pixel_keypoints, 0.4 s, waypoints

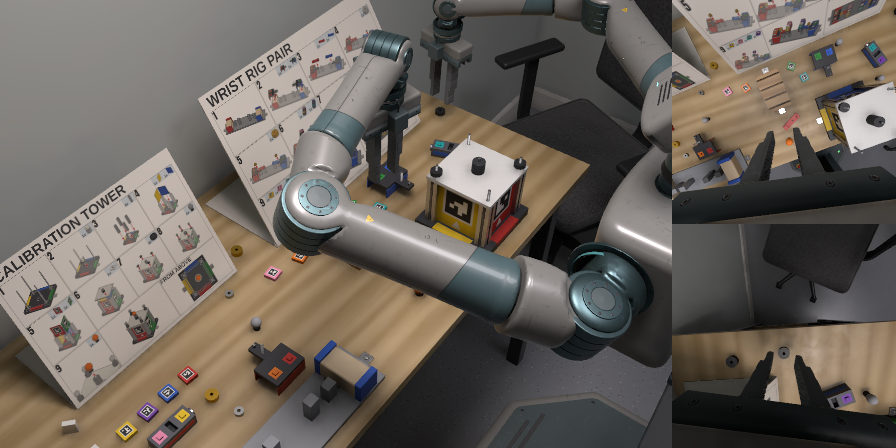R 264 -324 2005, 2 70 71, 63 54 -56, 38. L 90 -101 1520, 2 70 72, 79 -45 41, 34. Base. Camera 1275, -3 -70 -71

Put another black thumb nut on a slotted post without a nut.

R606270518595320517610337517 L548344500557410500535428500 B500500500
